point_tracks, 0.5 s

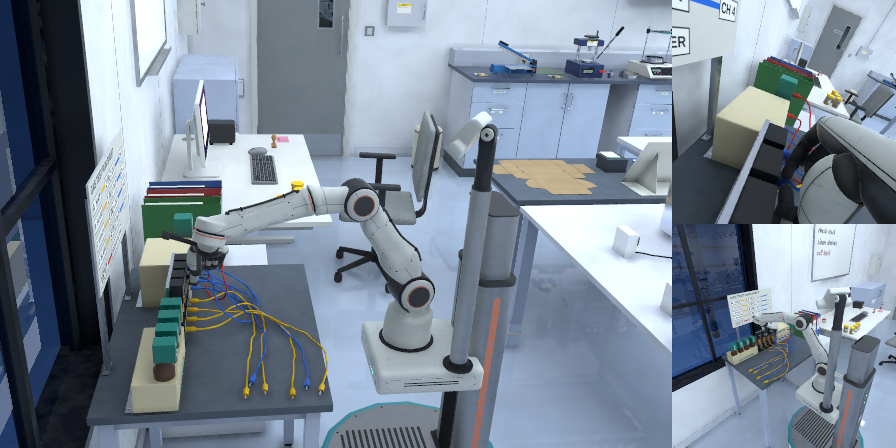R -427 165 1987, -30 84 46, -1 -49 87, 0, tips 21 54 153, 26 80 156, 9 64 89, -14 61 79, -31 60 72. Base. Camera 1109, 4 -92 -40
0: (199.6, 245.4, 1.931)
1: (190.6, 280.4, 1.978)
2: (191.8, 276.6, 1.995)
3: (0.021, 0.054, 0.153)
4: (0.026, 0.080, 0.156)
5: (0.009, 0.064, 0.089)
6: (-0.014, 0.061, 0.079)
7: (-0.031, 0.060, 0.072)
base: (0.000, 0.000, 0.000)

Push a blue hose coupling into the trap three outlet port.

0: (196.2, 245.1, 1.930)
1: (187.5, 280.1, 1.977)
2: (188.7, 276.3, 1.995)
3: (0.027, 0.074, 0.142)
4: (0.031, 0.059, 0.142)
6: (-0.015, 0.062, 0.078)
